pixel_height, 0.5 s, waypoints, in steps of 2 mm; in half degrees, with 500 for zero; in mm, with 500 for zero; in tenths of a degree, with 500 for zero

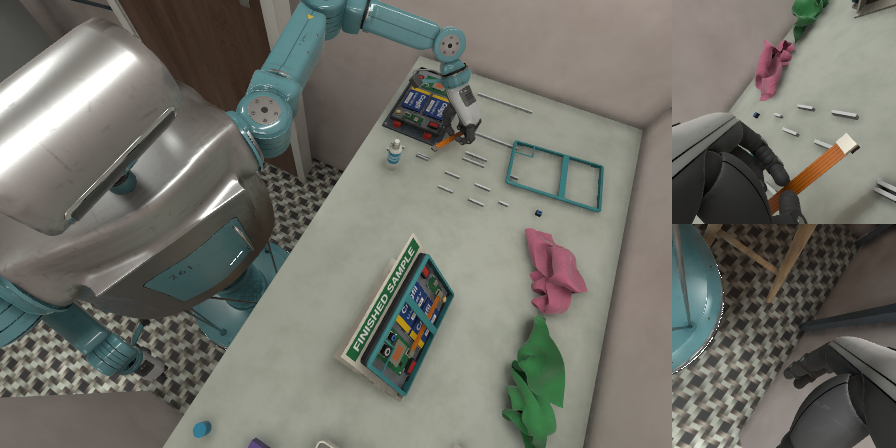R -543 962 60, -57 78 26, 58 61 -55, 96, tips 15 -12 123, 21 106 124, 4 106 125. L 292 648 557, 3 100 -4, -61 5 79, 1, tips 18 -34 106, 19 -57 108, 6 -44 66. Base. Camera 1544, -2 90 44, 100 2 0

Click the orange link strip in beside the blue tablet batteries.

L428106444500467501499t501497499i500503499m500500500 B500500500
